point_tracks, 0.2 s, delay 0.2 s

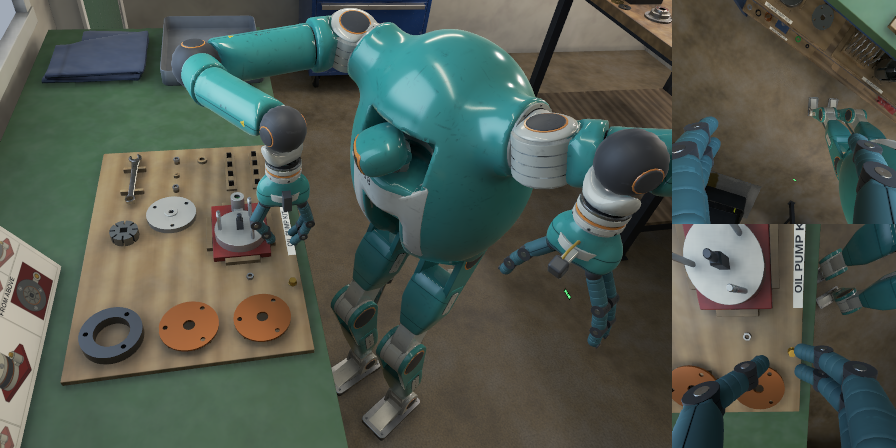R -98 21 976, -7 71 70, 97 -11 22, 25, tips 0 -24 146, 12 18 146, -12 18 147. L 299 102 728, -8 72 69, -66 -56 51, 126, tips 0 75 145, 12 -74 147, -12 -74 147. Base. Camera 822, 7 -72 -69
0: (282.4, 184.7, 0.893)
1: (270.3, 235.5, 0.972)
2: (294.2, 232.7, 0.981)
3: (0.000, -0.024, 0.146)
4: (0.012, 0.018, 0.146)
5: (-0.012, 0.018, 0.147)
10: (586.2, 235.8, 0.645)
11: (507.4, 265.4, 0.765)
12: (599.1, 331.6, 0.690)
13: (0.000, 0.075, 0.145)
14: (0.012, -0.074, 0.147)
15: (-0.012, -0.074, 0.147)
base: (0.000, 0.000, 0.000)

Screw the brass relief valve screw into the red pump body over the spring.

0: (291.2, 208.0, 0.896)
1: (279.4, 257.9, 0.973)
2: (300.3, 252.6, 0.986)
3: (0.000, -0.020, 0.145)
4: (0.012, 0.019, 0.146)
5: (-0.012, 0.019, 0.146)
10: (586.2, 235.8, 0.645)
11: (507.4, 265.4, 0.765)
12: (599.0, 331.6, 0.691)
